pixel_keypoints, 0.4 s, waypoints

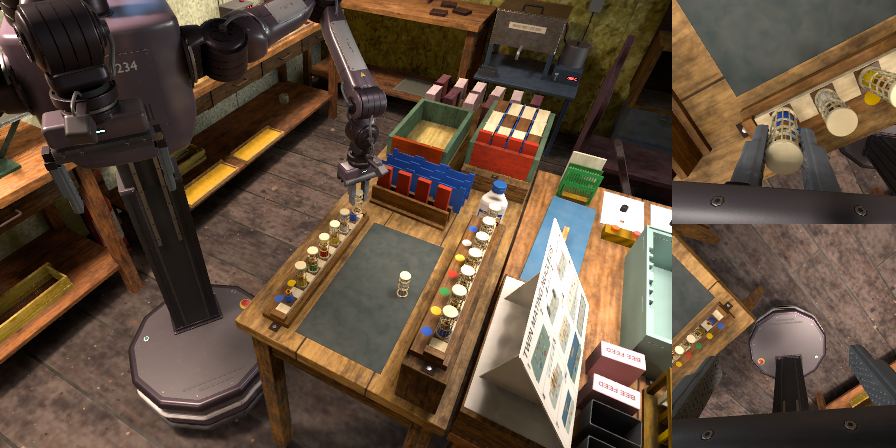R -293 -45 589, -2 74 68, -90 28 -33, 110. L 61 -72 1182, -1 74 68, -87 32 -36, 26. Base. Camera 864, 2 -74 -68

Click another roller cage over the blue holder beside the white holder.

R259333500337434500238469499 L519402508512459509523453506 B500500500
